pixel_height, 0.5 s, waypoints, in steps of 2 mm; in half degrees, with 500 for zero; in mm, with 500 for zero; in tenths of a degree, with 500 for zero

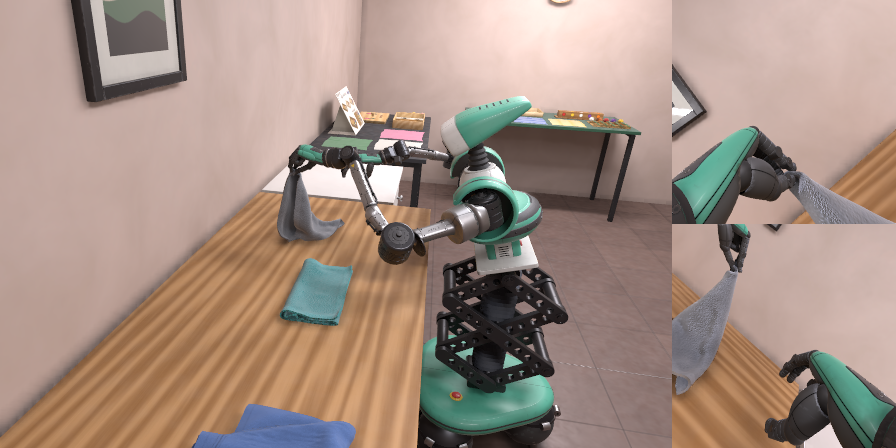R 86 595 1879, -51 86 -2, -86 -51 -4, 60, tips 15 9 124, 24 84 125, 6 84 125, -10 40 66, -21 39 60. L -122 479 1607, -61 74 29, 66 68 -32, 0, tips 15 -36 125, 25 -50 125, 2 -47 125, -10 -43 56, -22 -42 51. Base. Camera 1540, 1 39 92, 100 -3 0

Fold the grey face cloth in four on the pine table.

R351178473500500500499t500500500i500500500m500500500r500500499l500500500 L285178514498499496500t503476490i496510496m502509495r500500500l500500500
